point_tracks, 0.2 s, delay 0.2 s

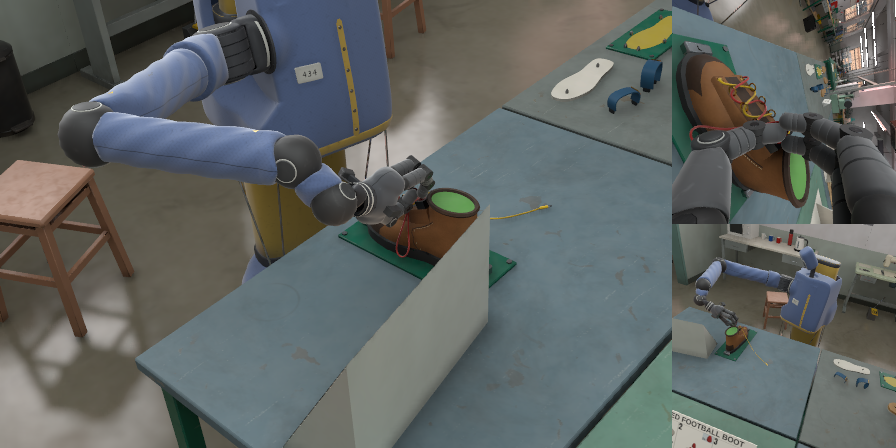R 153 -63 1682, 59 -11 80, 45 -78 -44, 0, tips 0 -9 159, 15 4 158, -15 8 160. Base. Camera 1911, -9 -80 -59
0: (380.8, 195.0, 1.586)
1: (413.3, 194.1, 1.686)
2: (418.4, 185.7, 1.677)
3: (0.000, -0.009, 0.159)
4: (0.015, 0.004, 0.158)
5: (-0.015, 0.008, 0.160)
base: (0.000, 0.000, 0.000)

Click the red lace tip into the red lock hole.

0: (380.6, 195.2, 1.586)
1: (412.2, 195.8, 1.687)
2: (419.2, 184.5, 1.675)
3: (0.000, -0.016, 0.159)
4: (0.015, 0.014, 0.160)
5: (-0.015, 0.014, 0.160)
